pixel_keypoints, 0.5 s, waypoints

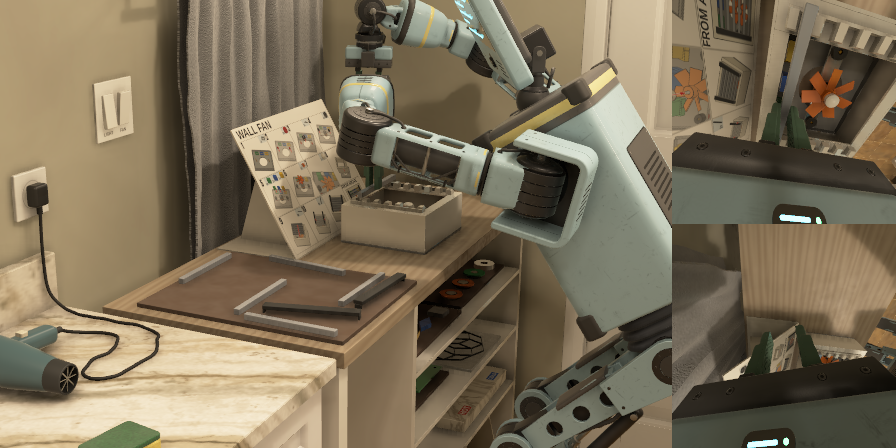R 79 -311 2607, -1 96 29, 99 4 -10, 32. L 84 -91 2388, 1 96 29, 89 12 -45, 11. Base. Camera 706, 0 -96 -28

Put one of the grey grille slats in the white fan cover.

R532235500 L535366499541445502532444500 B500500500
